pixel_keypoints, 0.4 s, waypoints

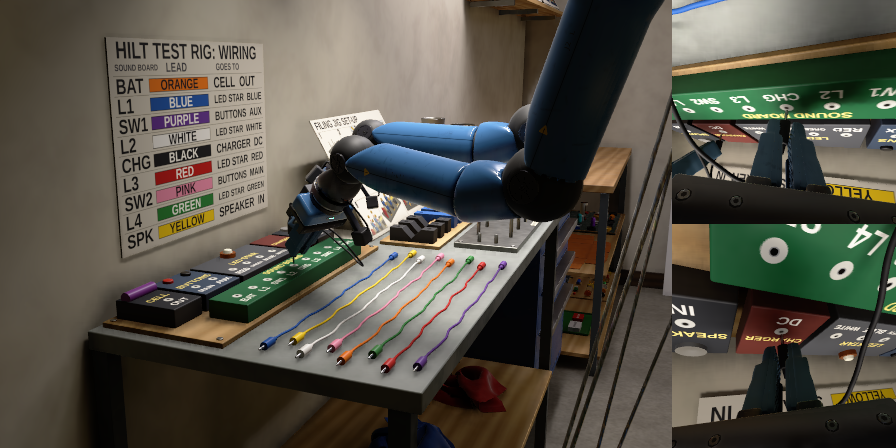R -79 -3 1441, -66 74 10, 9 22 -97, 11. L -67 37 1262, -43 62 66, -76 15 -63, 11. Base. Camera 1236, -1 -98 -22

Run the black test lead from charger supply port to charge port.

R499436501460501498460504505 L489469501457536504466534498 B500500500
